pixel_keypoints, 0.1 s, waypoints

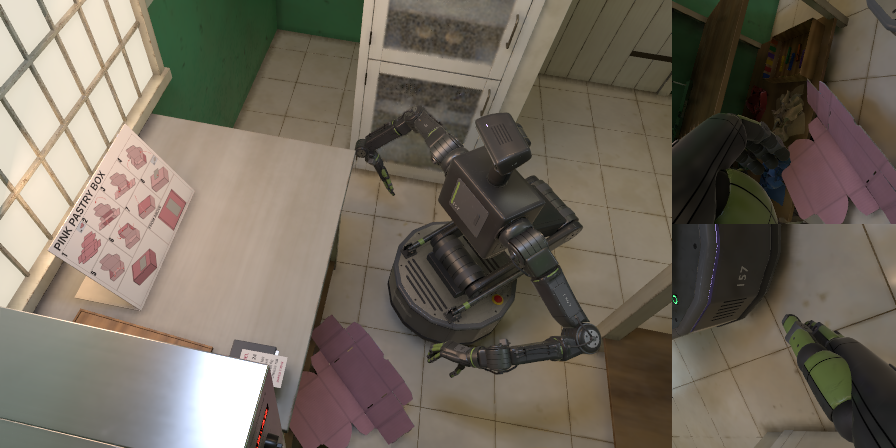R 296 -224 2276, 98 4 18, -12 86 49, 30, tips 56 104 74, 27 144 97, 4 153 102, -18 145 97, -40 124 85. L 347 454 1623, -32 72 62, 66 64 -40, 60, tips 15 -9 125, 21 -84 125, 4 -84 125, -12 -85 122, -27 -83 111. Base. Camera 2075, 4 -56 -83

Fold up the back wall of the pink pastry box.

R539422500565417500563432500i500499501m500500500r500500500l500501499 L622679503617725502596695504t500500500i500500500m500499500r500500500l499496498 B500500500
